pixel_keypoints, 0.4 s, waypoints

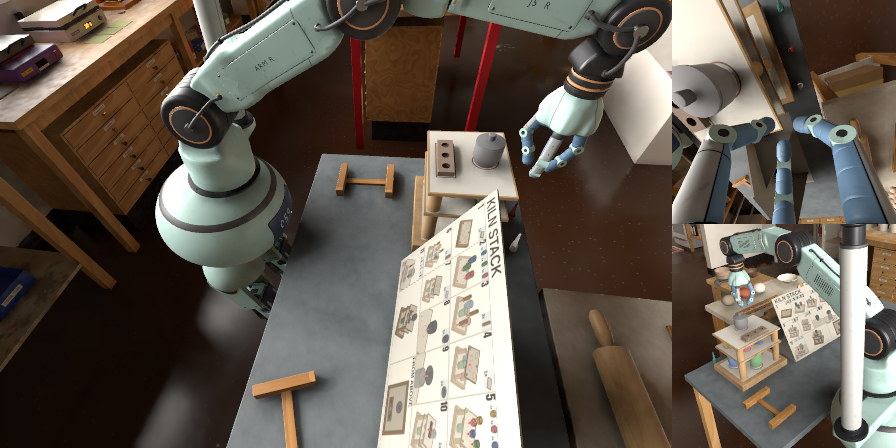R 382 -113 649, -1 64 77, 47 68 -56, 25, tips 0 -20 146, 18 10 147, -17 10 146. Base. Camera 705, -9 -64 -76

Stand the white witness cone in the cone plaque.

R714443679680491653692510661t500500500i500500500m500500500
